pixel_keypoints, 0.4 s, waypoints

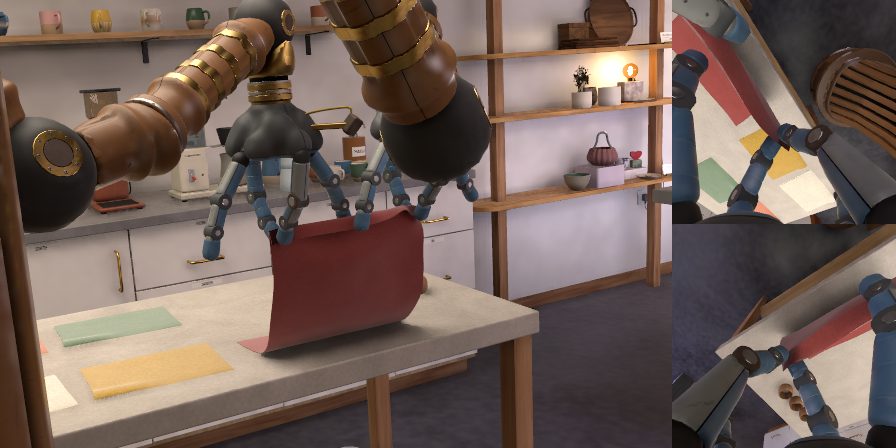R 125 -23 1183, 6 98 19, -65 -11 75, 0, tips 0 -6 178, 116 0 177, 4 13 181, -128 0 172. L -75 12 1080, 7 98 19, 65 10 -75, 0, tips 0 3 178, 116 0 177, 1 -16 178, -116 0 177. Camera 1320, -6 -98 -19

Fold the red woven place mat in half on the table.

R591319468600441468589440468t500508495i501500500m496484491r499500499 L450341464461475465453472465t500493496i500500500m499511494r500500500
